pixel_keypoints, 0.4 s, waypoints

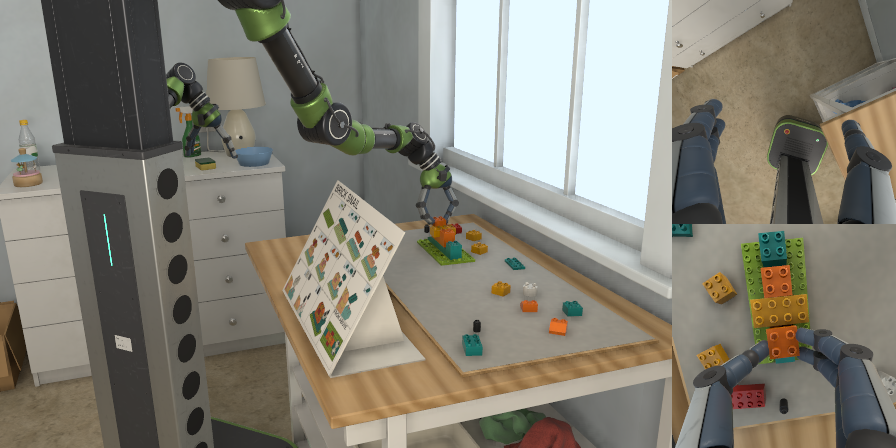R 284 -15 1821, 4 100 -2, -98 4 -19, 25, tips 0 -22 144, 12 20 146, -12 20 146. L -380 -220 1988, 3 87 50, 96 10 -25, 126, tips 0 75 145, 12 -74 147, -12 -74 147. Base. Camera 634, -4 -95 -30

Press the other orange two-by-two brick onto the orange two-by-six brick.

R598433501606496500595497501t500524491i500479491m500478490 L370336500 B500500500
